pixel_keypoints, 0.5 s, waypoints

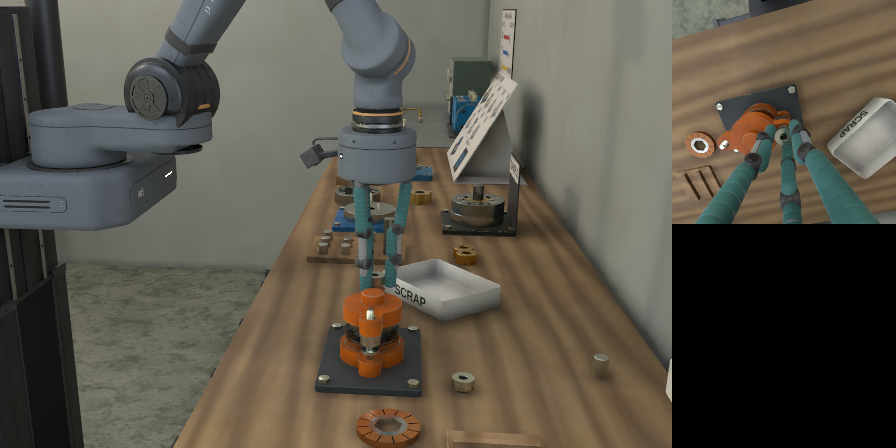R 52 70 996, 0 96 28, -40 -26 88, 26. Base. Camera 1295, 0 -96 -28

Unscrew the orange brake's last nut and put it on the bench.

R539447500545577520531576480 B500501500
